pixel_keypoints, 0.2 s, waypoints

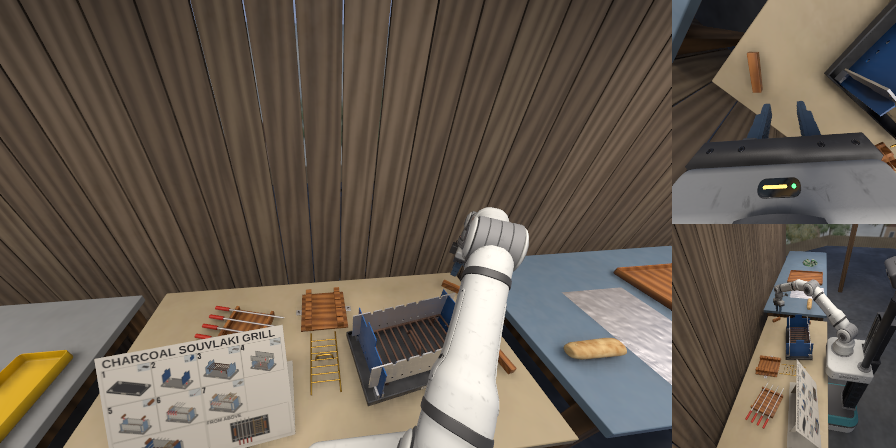R 476 183 896, -5 83 56, -55 44 -71, 36. Base. Camera 800, 0 -84 -54

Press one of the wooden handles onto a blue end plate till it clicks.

R632544543622569542618580548 B500500500
